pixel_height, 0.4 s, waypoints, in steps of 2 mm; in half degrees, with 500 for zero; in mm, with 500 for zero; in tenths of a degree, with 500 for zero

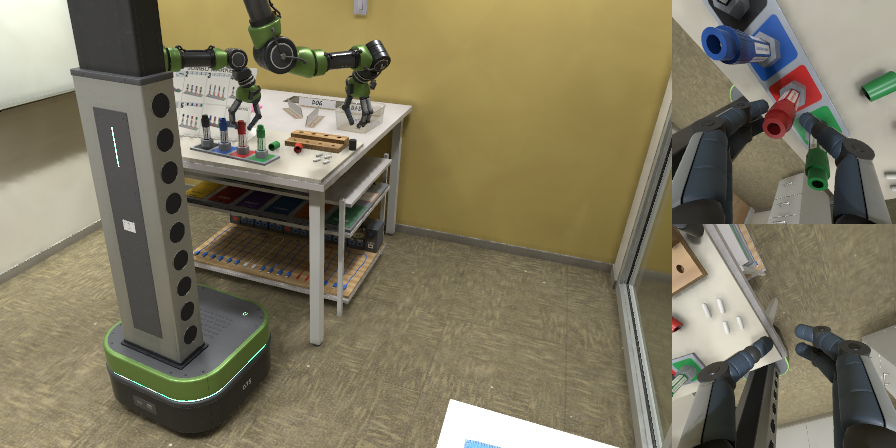R 78 500 1768, 0 100 0, 75 0 -67, 24, tips 0 -21 145, 12 20 147, -12 20 147. L -330 554 1894, -22 97 -9, 90 24 36, 34, tips 0 26 146, 12 -25 147, -12 -25 147. Base. Camera 1437, 1 45 89, 100 -2 0

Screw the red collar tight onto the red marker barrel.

R355121469500500500499t500500500i500500499m500500500 L242124441500501500476t500491500i500508500m500507500 B500500500
